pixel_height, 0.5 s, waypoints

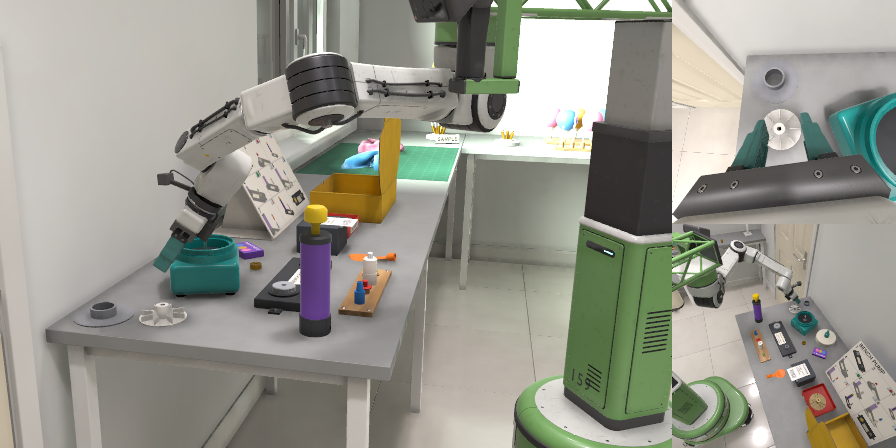R -326 421 1303, -56 83 1, 2 0 100, 46. Base. Camera 537, 0 26 97, 100 -1 0

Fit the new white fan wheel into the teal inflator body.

R160284069499494500500 B500500500
